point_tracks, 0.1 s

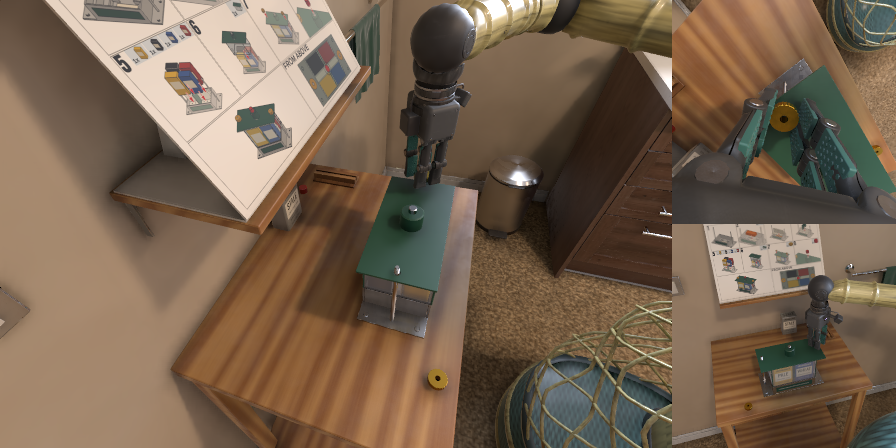R 165 -100 638, 6 70 71, 29 67 -68, 27. Camera 581, -7 -70 -71
0: (430.3, 111.6, 0.553)
1: (416.0, 163.8, 0.655)
2: (427.5, 177.6, 0.622)

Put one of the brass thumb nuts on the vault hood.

0: (429.9, 114.8, 0.557)
1: (416.3, 166.8, 0.656)
2: (426.6, 179.3, 0.627)
